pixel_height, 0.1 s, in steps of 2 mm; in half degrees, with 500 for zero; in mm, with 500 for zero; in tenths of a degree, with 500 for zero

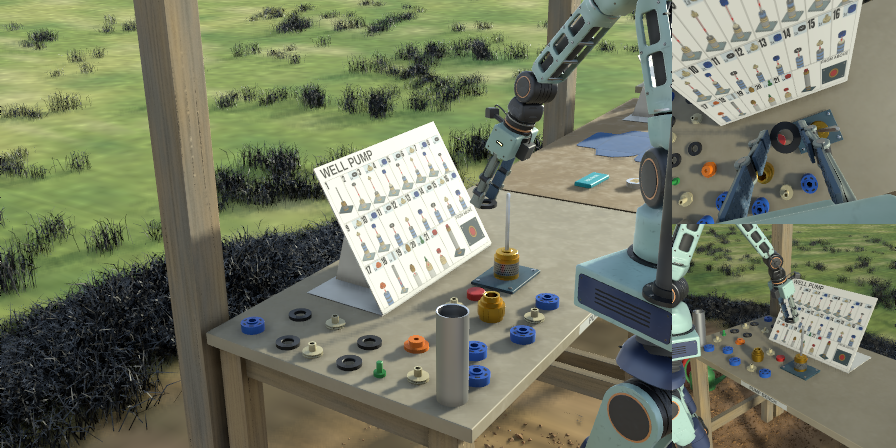R 312 619 1806, -31 91 28, 68 1 73, 49. Base. Camera 1656, -2 35 94, 100 4 0

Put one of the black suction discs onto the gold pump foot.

R497181527500500500492 B500500500
